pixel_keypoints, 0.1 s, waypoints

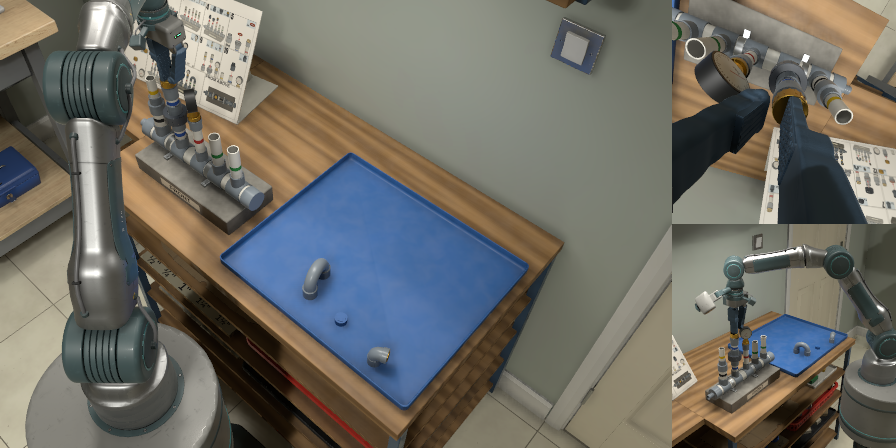R -359 -321 1411, -1 62 79, -80 -48 36, 15. Base. Camera 1209, 1 -63 -78

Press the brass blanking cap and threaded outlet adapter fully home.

R322221513334298508332284514 B500501500
